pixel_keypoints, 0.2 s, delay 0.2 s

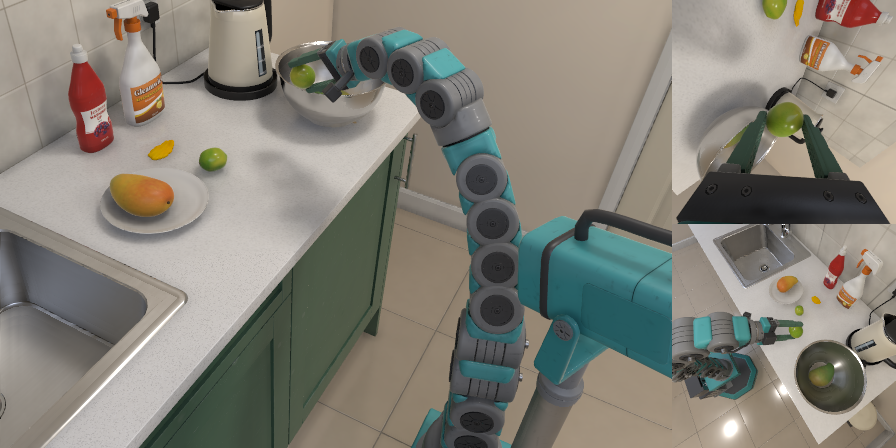R -63 -290 1276, -63 -1 77, -54 -71 -45, 50. Camera 1707, 6 -76 -64

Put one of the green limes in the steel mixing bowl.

R513243549482277543471233552
